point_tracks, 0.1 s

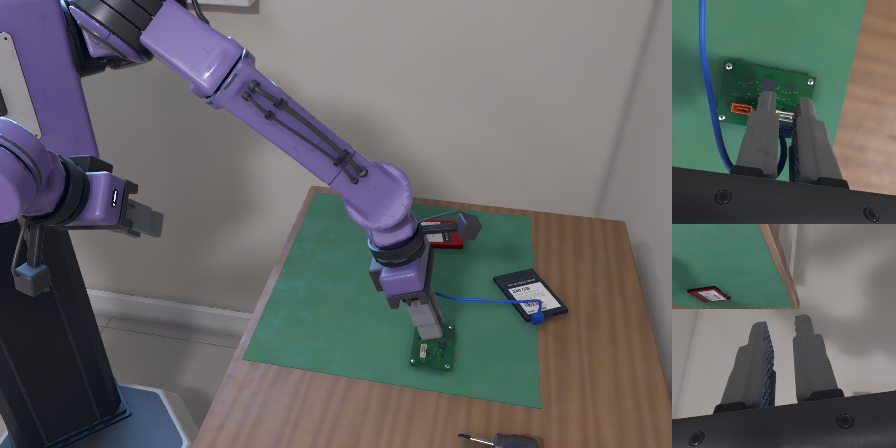R -226 0 749, 36 23 91, -93 2 36, 19. L 126 132 852, 36 80 48, -20 57 -80, 14. Camera 669, 0 -81 -59
0: (66.2, 195.3, 0.640)
1: (155.4, 222.5, 0.742)
2: (128.1, 223.1, 0.756)
10: (401.2, 252.6, 0.794)
11: (428.3, 331.5, 0.838)
12: (430.4, 313.5, 0.866)

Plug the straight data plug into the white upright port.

0: (66.6, 195.5, 0.640)
1: (155.7, 222.7, 0.742)
2: (128.4, 223.2, 0.756)
10: (404.0, 264.2, 0.796)
11: (431.2, 339.3, 0.844)
12: (432.6, 326.0, 0.864)
